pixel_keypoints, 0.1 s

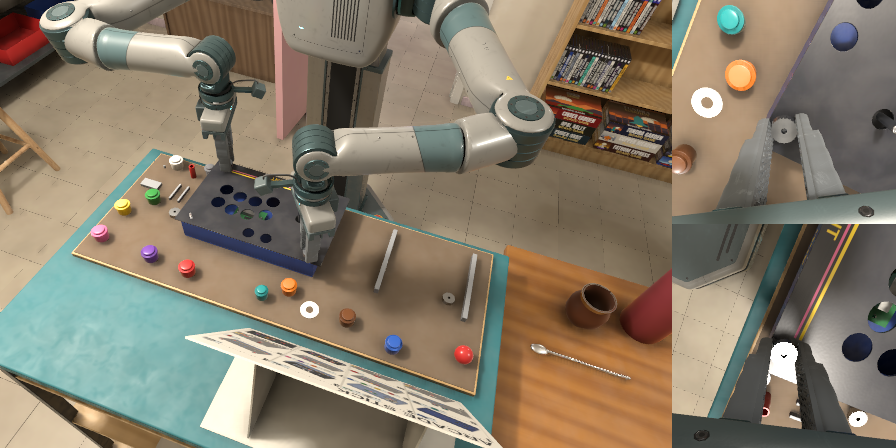R -254 -146 1051, -8 63 77, -5 77 -64, 24. L -54 52 908, -8 63 77, -30 -75 59, 24. Base. Camera 825, 8 -63 -77

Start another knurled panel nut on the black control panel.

R385343501391398498391414503 L475479502467528499476548506 B500500500
